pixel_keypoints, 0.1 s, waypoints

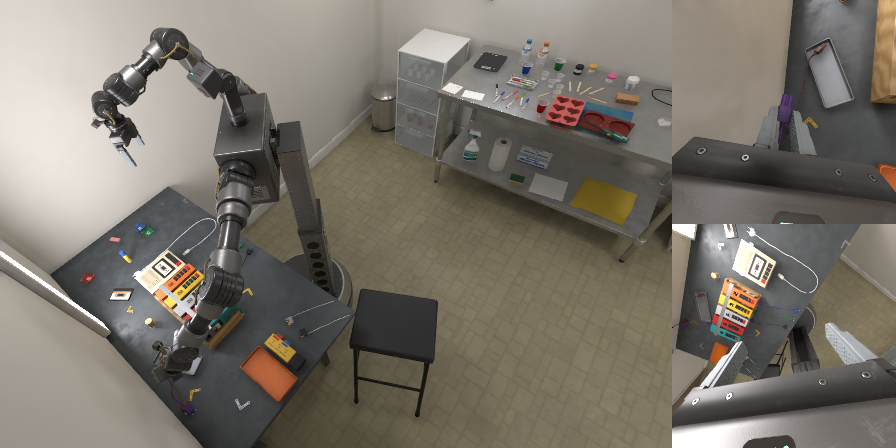R -748 -266 1398, 10 62 78, -8 -78 62, 110. L -595 525 1301, -52 51 68, 67 -26 70, 18. Base. Camera 1511, -10 -62 -78

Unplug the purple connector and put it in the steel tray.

R284354501 L335704522332712519327716530 B500500500
